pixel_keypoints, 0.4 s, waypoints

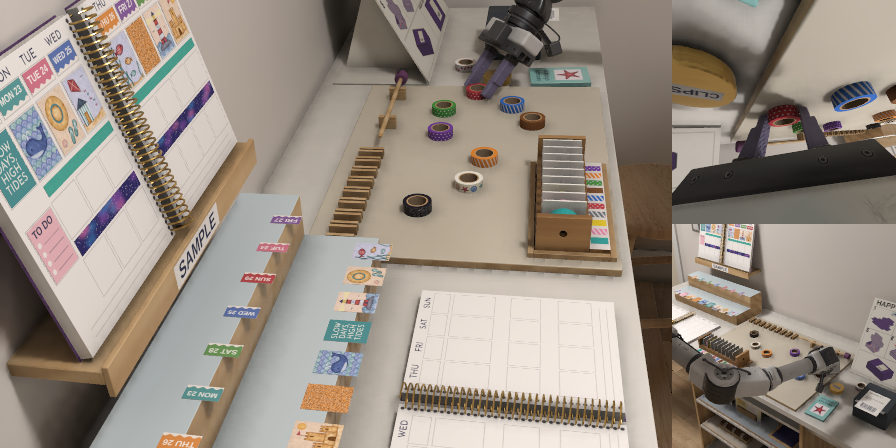R 263 -250 1513, -54 83 16, 45 45 -77, 42. Camera 647, -8 -84 -53

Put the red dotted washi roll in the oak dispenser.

R680200492633279491652294494
